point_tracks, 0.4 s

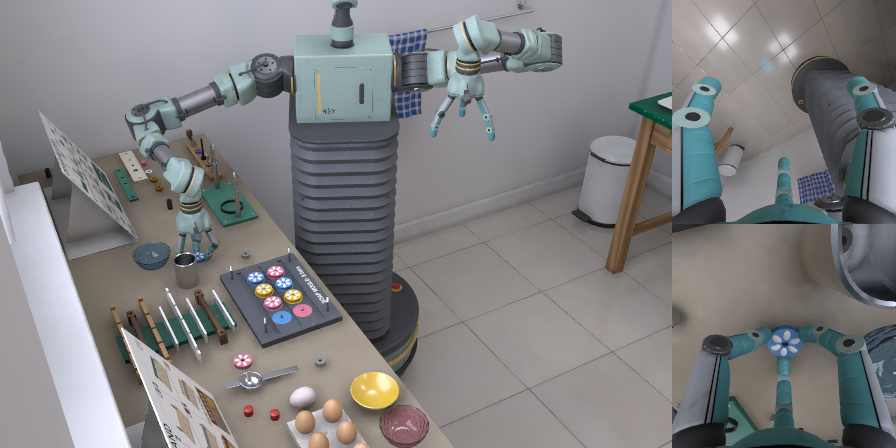R -374 83 1985, 0 82 57, -98 -12 18, 36, tips 0 -25 146, 23 14 146, -23 13 146. L 320 -248 1857, 1 82 57, -93 22 -30, 142, tips 0 82 147, 71 -41 147, -71 -41 147. Base. Camera 1200, -1 -83 -56
0: (191.9, 216.8, 1.916)
1: (206.8, 254.8, 1.979)
2: (187.3, 252.2, 1.990)
3: (0.000, -0.025, 0.146)
4: (0.023, 0.014, 0.146)
5: (-0.023, 0.013, 0.146)
10: (465.5, 81.0, 1.789)
11: (432.9, 131.1, 1.833)
12: (488.8, 119.6, 1.882)
13: (0.000, 0.082, 0.147)
14: (0.071, -0.041, 0.147)
15: (-0.071, -0.041, 0.147)
base: (0.000, 0.000, 0.000)

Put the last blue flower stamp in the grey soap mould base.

0: (190.3, 200.7, 1.885)
1: (203.1, 239.6, 1.949)
2: (188.6, 237.8, 1.956)
3: (0.000, -0.017, 0.143)
4: (0.014, 0.007, 0.142)
5: (-0.012, 0.007, 0.142)
10: (465.5, 81.0, 1.789)
11: (432.8, 131.0, 1.833)
12: (488.8, 119.6, 1.882)
